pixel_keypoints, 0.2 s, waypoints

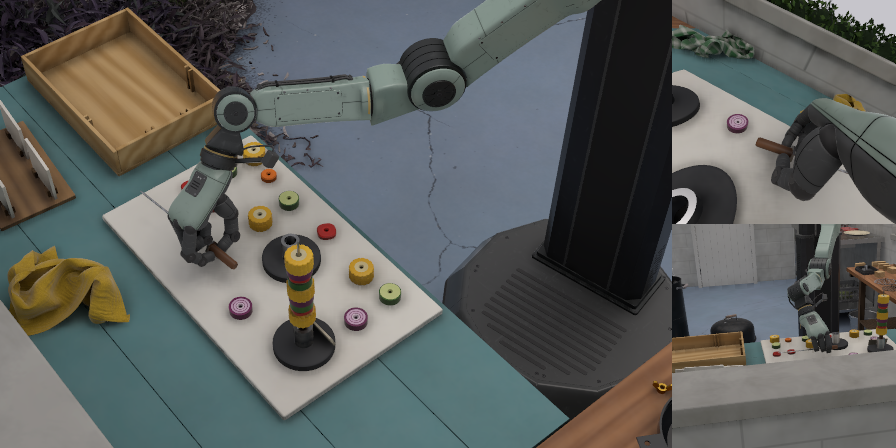R -210 57 1951, 18 79 59, -74 50 -45, 3, tips 22 38 128, 25 69 130, 8 52 86, -14 49 75. Camera 2275, -1 -67 -74

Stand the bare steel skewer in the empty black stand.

R370458496391537495384545497t501505498i501495498m500500497r500500497
